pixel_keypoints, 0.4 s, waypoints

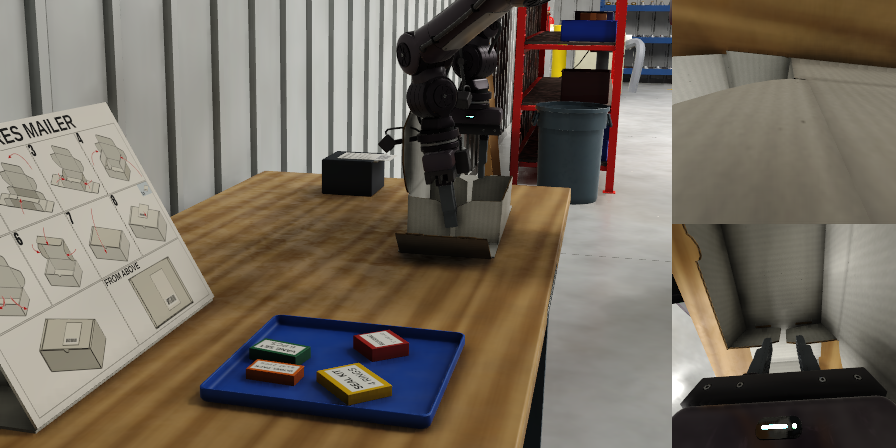R 255 -102 1782, -1 97 23, -97 -7 24, 34. L 194 -8 1569, 17 97 18, 25 -22 94, 3. Base. Camera 400, 0 -97 -23

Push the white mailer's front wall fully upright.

R635329501648424500617421501 L603392502615494501613497504 B500500500
